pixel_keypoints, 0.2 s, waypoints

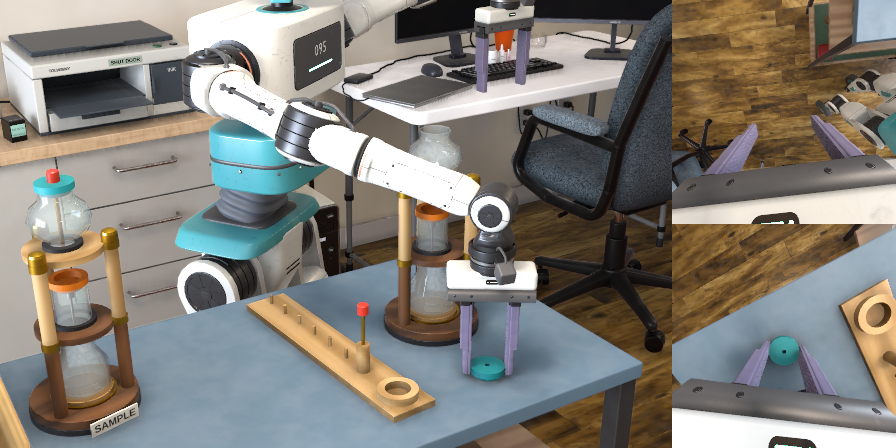R 232 215 1449, 2 92 38, -100 -1 9, 52. L 363 -311 2074, 2 92 39, -85 22 -48, 100. Base. Camera 779, -2 -92 -39

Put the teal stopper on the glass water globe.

R652596498670701498629699498 B500500500
